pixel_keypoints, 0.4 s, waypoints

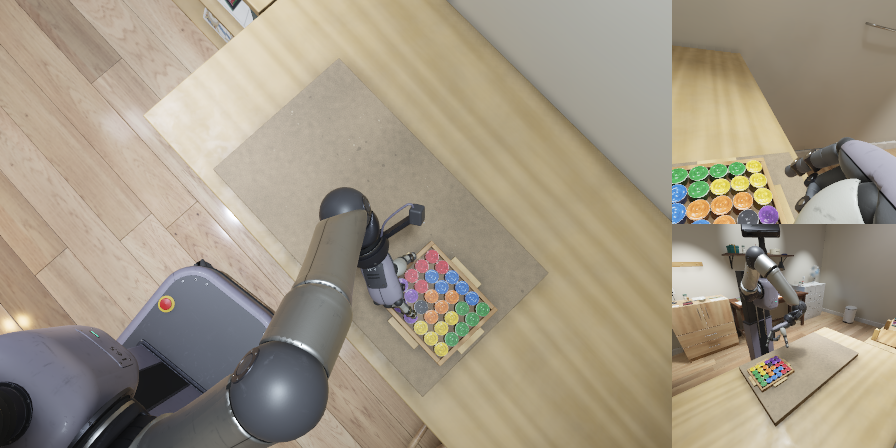R 121 99 856, 56 11 82, 0 99 -13, 55, tips 12 -7 104, 13 85 105, 5 36 62, -8 34 55. Base. Camera 998, 1 -13 -99

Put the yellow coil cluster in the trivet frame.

done
